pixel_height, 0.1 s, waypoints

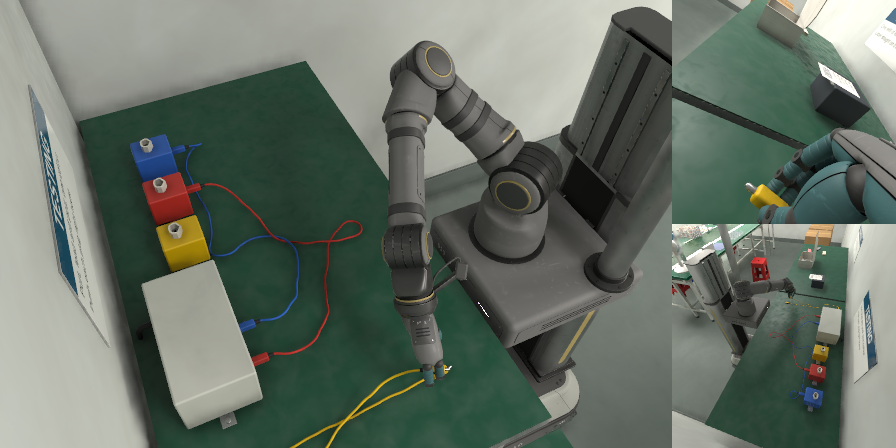R 146 874 423, 19 98 0, 1 0 -100, 8, tips 13 29 104, 18 50 105, 3 50 105. Base. Camera 940, -1 77 64, 100 1 0

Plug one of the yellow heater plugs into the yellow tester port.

R410353068499538499492t502516494i499490496m500496498 B500500500
